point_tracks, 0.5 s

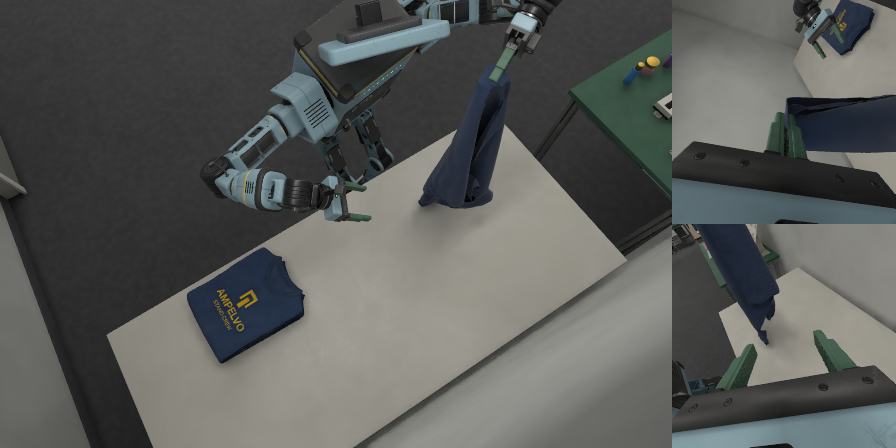R 77 -57 1282, 84 10 53, 12 92 -36, 80. L 352 -325 1024, -48 86 16, 28 -2 96, 3. Base. Camera 1623, -5 -36 -93
0: (325.9, 196.8, 1.218)
1: (360.2, 186.2, 1.300)
2: (365.4, 218.9, 1.264)
10: (523.8, 25.6, 1.005)
11: (494.0, 77.5, 1.034)
12: (494.5, 74.5, 1.013)
base: (0.000, 0.000, 0.000)

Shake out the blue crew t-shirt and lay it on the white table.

0: (325.8, 196.7, 1.218)
1: (360.2, 186.2, 1.300)
2: (365.4, 218.8, 1.264)
10: (523.8, 25.4, 1.005)
11: (494.0, 77.1, 1.033)
12: (494.5, 74.5, 1.014)
